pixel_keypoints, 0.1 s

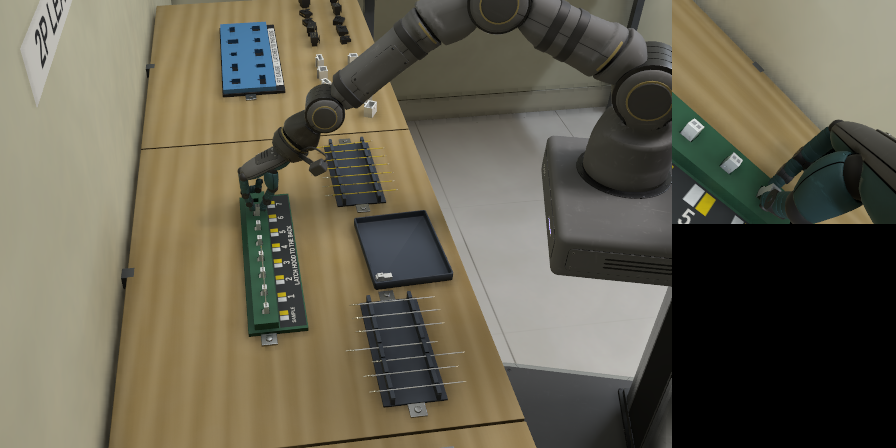R -136 -33 1324, -8 79 61, -100 -2 -10, 0, tips 13 31 104, 14 47 106, 5 37 55. Base. Camera 1647, 0 -78 -63

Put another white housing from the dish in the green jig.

R422386502t500499500i500501500m500500500 B500500500
